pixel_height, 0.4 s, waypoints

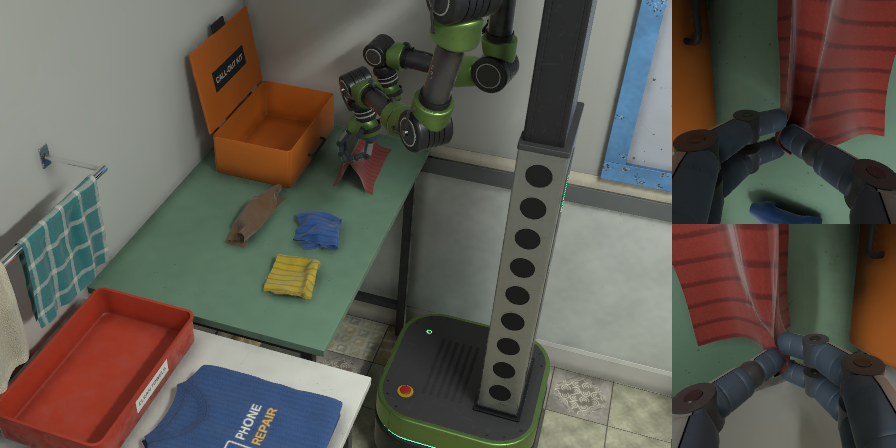R 117 1305 2229, -34 93 16, -88 -37 31, 0, tips 0 -8 144, 12 4 146, -12 3 146. L 47 1307 2030, -35 93 13, 87 37 -32, 0, tips 0 6 142, 12 -6 144, -12 -5 144. Base. Camera 1401, 1 60 80, 100 -1 0

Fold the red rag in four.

R361109126501500503500t500518491i500485493m500486492 L337145124505500512500t500487494i500511496m500511495 B500501500
